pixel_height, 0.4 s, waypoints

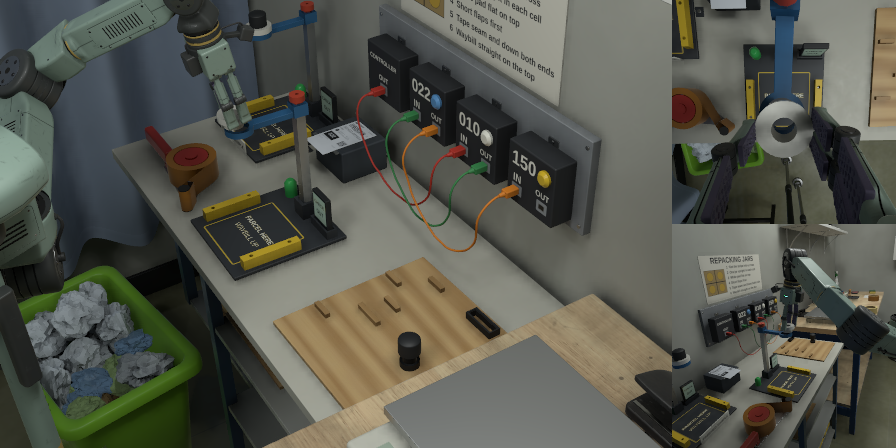R -239 872 1537, 16 98 9, 48 0 -88, 53. Camera 1165, -3 60 80, 100 6 0

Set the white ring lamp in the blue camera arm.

R233107291500500500496
